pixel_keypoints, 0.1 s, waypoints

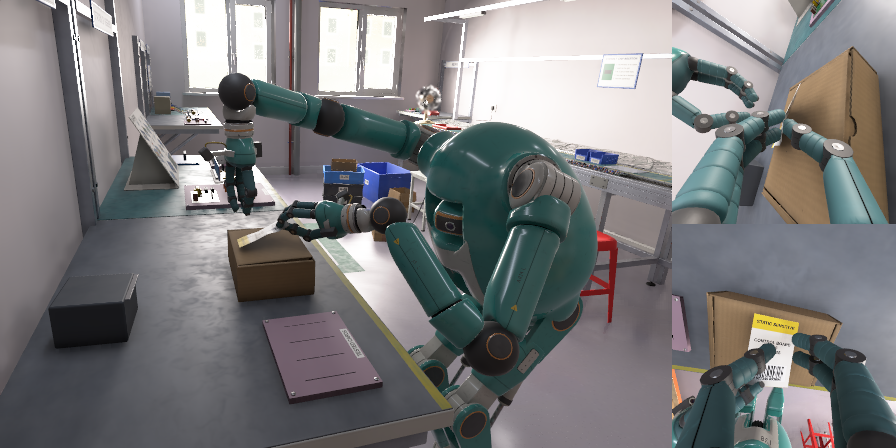R -198 -40 998, -1 94 33, -54 -28 79, 17, tips 0 -18 146, 12 17 147, -12 17 147. L -106 0 1005, -88 7 48, 37 72 59, 0, tips 0 5 145, 12 -7 147, -12 -9 146. Base. Camera 440, 4 -95 -31

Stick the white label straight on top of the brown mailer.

R402394495408480498403475493t500501499i500500500m500500500 L499492499453505502447492498t500492496i500508497m500506498 B500500500
